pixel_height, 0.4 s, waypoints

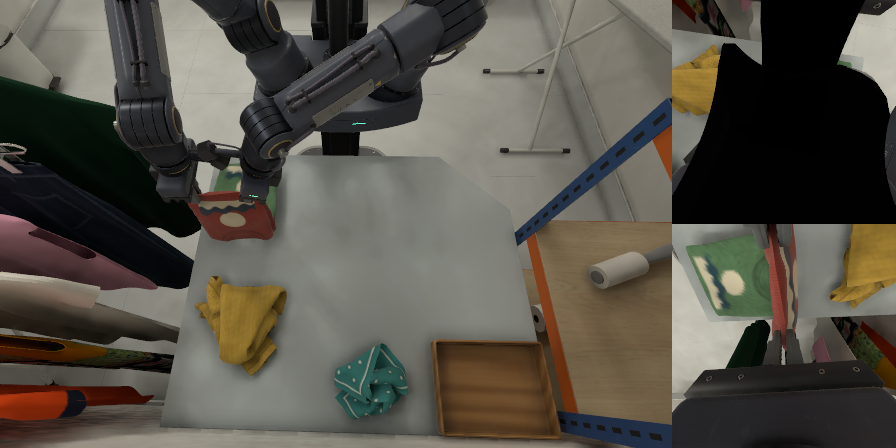R -304 616 356, -10 99 2, 1 2 -100, 6. L -191 616 357, -37 93 3, 0 -3 100, 7. Base. Camera 817, -2 91 42, 100 2 0

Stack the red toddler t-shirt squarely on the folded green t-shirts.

R209161155457501500498 L257160156457501500497 B500500500
